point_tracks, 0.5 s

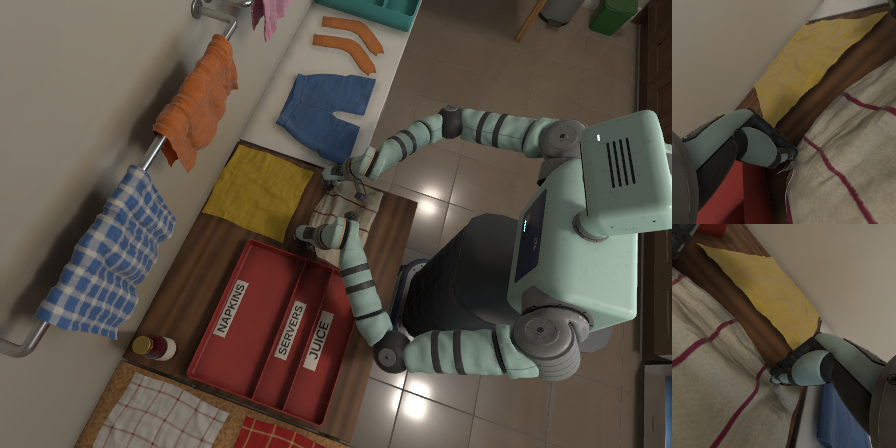R -17 -112 1136, -8 37 93, -94 -32 5, 0, tips 14 37 105, 19 42 106, 3 39 106. L -85 49 1066, -9 37 92, 95 32 -4, 0, tips 11 -39 103, 17 -36 103, 3 -39 105. Base. Camera 1024, 8 -37 -92
0: (332.3, 165.9, 1.025)
1: (332.4, 187.1, 1.135)
2: (326.1, 185.0, 1.136)
3: (0.014, 0.037, 0.105)
4: (0.019, 0.042, 0.106)
5: (0.003, 0.039, 0.106)
10: (305.9, 224.8, 0.955)
11: (308.6, 241.3, 1.066)
12: (302.0, 239.1, 1.066)
13: (0.011, -0.039, 0.103)
14: (0.017, -0.036, 0.103)
15: (0.003, -0.039, 0.105)
base: (0.000, 0.000, 0.000)

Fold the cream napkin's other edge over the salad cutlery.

0: (334.1, 162.7, 1.011)
1: (334.1, 184.5, 1.121)
2: (327.8, 182.4, 1.122)
3: (0.018, 0.077, 0.081)
4: (0.013, 0.015, 0.088)
5: (0.005, 0.024, 0.097)
10: (306.8, 223.2, 0.940)
11: (309.6, 240.2, 1.050)
12: (302.9, 238.0, 1.051)
13: (0.018, -0.072, 0.082)
14: (0.014, -0.015, 0.089)
15: (0.005, -0.027, 0.097)
